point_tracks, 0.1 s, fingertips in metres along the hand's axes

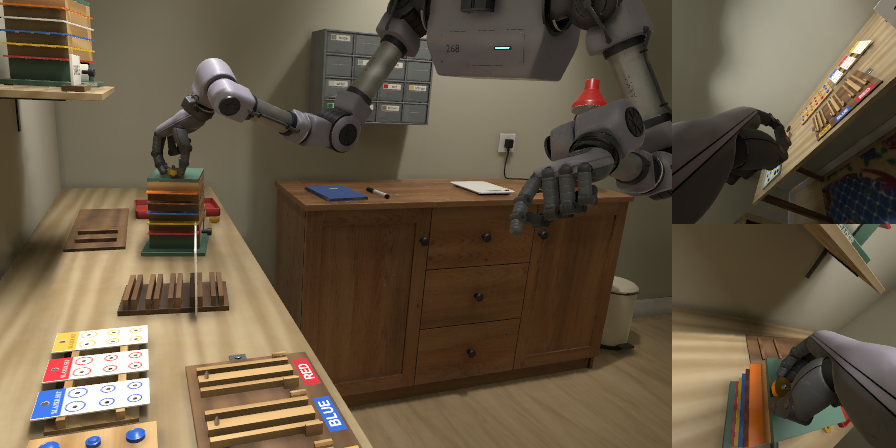R -362 -122 1173, -5 97 24, -92 -14 36, 28, tips 16 25 124, 22 68 125, 5 68 125, -11 40 62, -27 37 57. L 277 21 670, -15 95 -28, 80 28 52, 0, tips 32 -78 94, 26 -110 121, 5 -40 64, -11 -38 59, -27 -36 54. Base. Camera 396, 5 -97 -26
0: (170.6, 113.0, 1.145)
1: (180.5, 169.3, 1.165)
2: (162.9, 167.1, 1.182)
3 thumb: (0.016, 0.025, 0.124)
4 index: (0.022, 0.068, 0.125)
5 middle: (0.005, 0.068, 0.125)
6 ring: (-0.011, 0.040, 0.062)
7 little: (-0.027, 0.037, 0.057)
10: (557.0, 153.3, 0.703)
11: (558.7, 241.9, 0.675)
12: (549.4, 237.8, 0.664)
13 thumb: (0.032, -0.078, 0.094)
14 index: (0.026, -0.110, 0.121)
15 middle: (0.005, -0.040, 0.064)
16 ring: (-0.011, -0.038, 0.059)
17 little: (-0.027, -0.036, 0.054)
base: (0.000, 0.000, 0.000)

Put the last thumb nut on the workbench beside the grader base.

0: (170.0, 112.6, 1.143)
1: (175.7, 169.2, 1.158)
2: (166.8, 166.2, 1.189)
3 thumb: (0.015, 0.025, 0.124)
4 index: (0.022, 0.064, 0.125)
5 middle: (0.005, 0.064, 0.125)
6 ring: (-0.012, 0.040, 0.066)
7 little: (-0.027, 0.037, 0.060)
10: (556.8, 153.2, 0.703)
11: (558.3, 241.9, 0.675)
12: (549.0, 237.7, 0.664)
14 index: (0.027, -0.110, 0.121)
15 middle: (0.005, -0.040, 0.065)
